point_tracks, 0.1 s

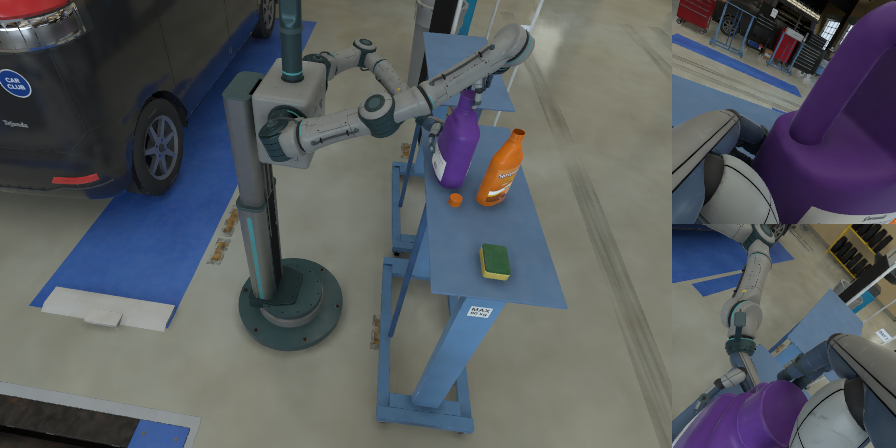R 381 -359 1143, -4 69 73, -5 -73 68, 67, tips 15 7 122, 24 89 123, 6 89 123, -9 31 78, -18 32 70. L 368 -247 1335, 1 94 -33, -100 -1 -5, 79, tips 15 -4 123, 21 -99 120, 4 -97 123, -13 -95 120, -28 -103 97. Camera 1845, 4 -69 -73
0: (481.8, 55.0, 1.056)
1: (473.5, 104.8, 1.113)
2: (464.8, 89.1, 1.173)
3: (0.015, 0.007, 0.122)
4: (0.024, 0.089, 0.123)
5: (0.006, 0.089, 0.123)
6: (-0.009, 0.031, 0.078)
7: (-0.018, 0.032, 0.070)
10: (442.3, 117.7, 1.375)
11: (431.1, 148.3, 1.332)
12: (460.5, 148.9, 1.337)
13: (0.015, -0.004, 0.123)
14: (0.021, -0.099, 0.120)
15: (0.004, -0.097, 0.123)
16: (-0.013, -0.095, 0.120)
17: (-0.028, -0.103, 0.097)

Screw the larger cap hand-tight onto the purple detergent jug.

0: (481.9, 55.0, 1.056)
1: (473.3, 104.8, 1.113)
2: (464.9, 89.3, 1.172)
3: (0.015, 0.009, 0.122)
4: (0.024, 0.087, 0.123)
5: (0.006, 0.086, 0.123)
6: (-0.009, 0.031, 0.077)
7: (-0.018, 0.033, 0.071)
10: (442.3, 117.7, 1.374)
11: (433.3, 148.4, 1.332)
12: (458.3, 148.8, 1.336)
13: (0.016, -0.046, 0.113)
14: (0.021, -0.081, 0.124)
15: (0.005, -0.078, 0.122)
16: (-0.012, -0.088, 0.120)
